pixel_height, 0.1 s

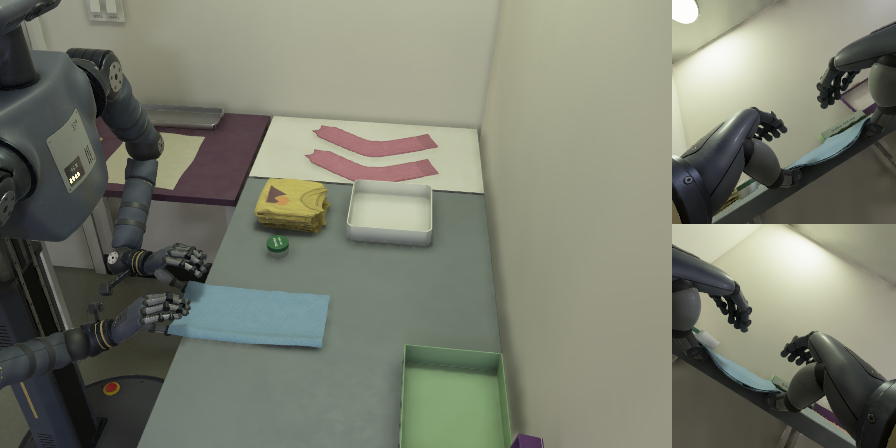R -326 1008 995, 93 35 16, 34 -94 8, 62, tips 15 8 124, 21 85 125, 4 85 125, -13 86 121, -28 88 109. L -312 1007 1107, 87 35 -36, -31 94 16, 62, tips 15 -8 124, 21 -85 125, 4 -85 125, -12 -86 122, -27 -88 109. Base. Camera 1042, 1 60 80, 100 -1 0

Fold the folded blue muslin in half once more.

R179317032499500501489t500506500i500495500m500495500r500495500l500494500 L194281032499500500488t500494500i500506500m500505500r500505500l500506500 B500500500
